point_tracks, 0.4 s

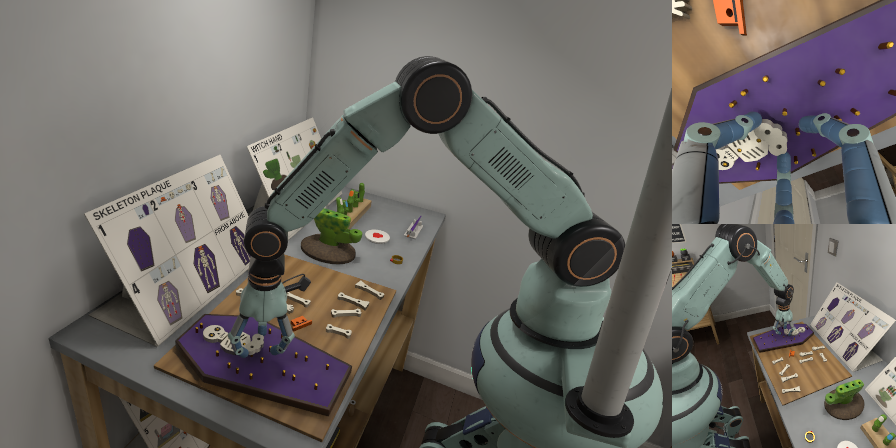R -146 236 885, -11 88 47, 12 48 -87, 52, tips 0 -37 146, 24 14 145, -32 18 147. Base. Camera 695, 11 -88 -47
0: (263.0, 293.7, 0.829)
1: (261.3, 329.9, 0.916)
2: (260.5, 356.0, 0.853)
3: (0.000, -0.037, 0.146)
4: (0.024, 0.014, 0.145)
5: (-0.032, 0.018, 0.147)
base: (0.000, 0.000, 0.000)

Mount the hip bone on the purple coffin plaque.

0: (262.7, 296.7, 0.832)
1: (260.8, 335.1, 0.913)
2: (260.3, 355.9, 0.863)
3: (0.000, -0.031, 0.145)
4: (0.025, 0.014, 0.145)
5: (-0.027, 0.010, 0.145)
